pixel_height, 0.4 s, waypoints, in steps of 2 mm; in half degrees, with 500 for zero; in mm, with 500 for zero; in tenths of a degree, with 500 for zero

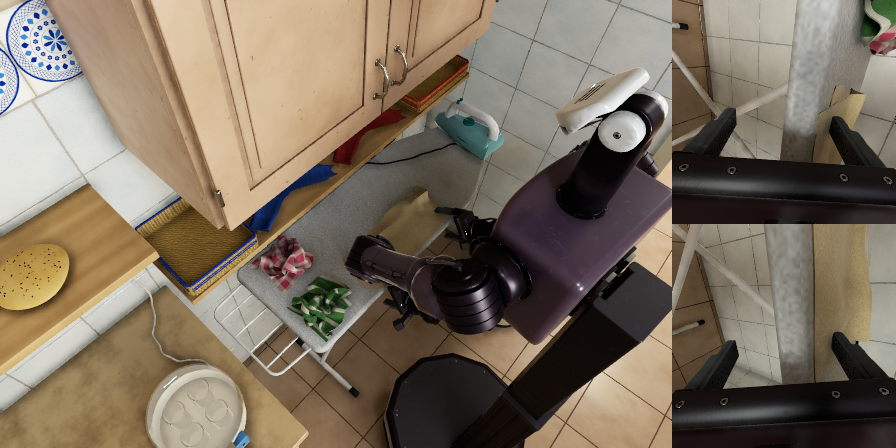R 344 1294 929, -62 54 57, -39 -84 36, 100. L 119 1294 680, -62 54 57, -40 -84 36, 100. Base. Camera 2140, -1 81 58, 100 2 0

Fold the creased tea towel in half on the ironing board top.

R448226422499500499499 L385292422499500499499 B500500500
